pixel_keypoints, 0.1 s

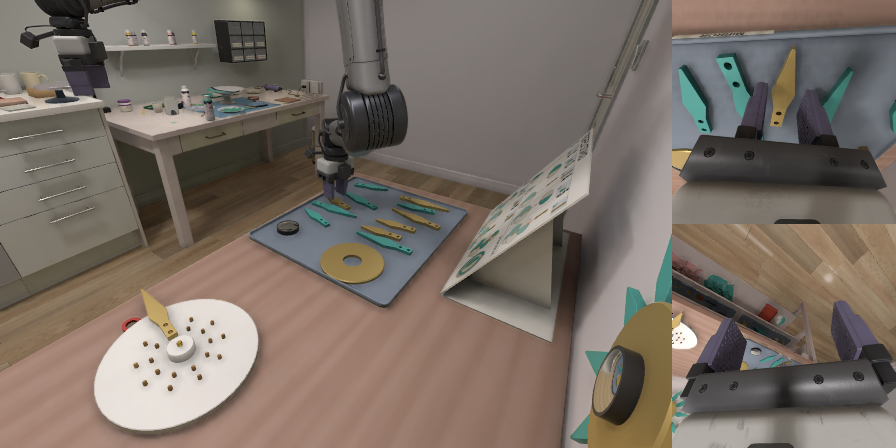R -578 -326 774, -2 86 52, -23 -51 83, 94. L -2 -94 957, -2 86 51, 77 -31 55, 34. Base. Camera 451, 2 -86 -52

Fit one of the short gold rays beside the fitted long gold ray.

L498393502504449502490456502 B500500500
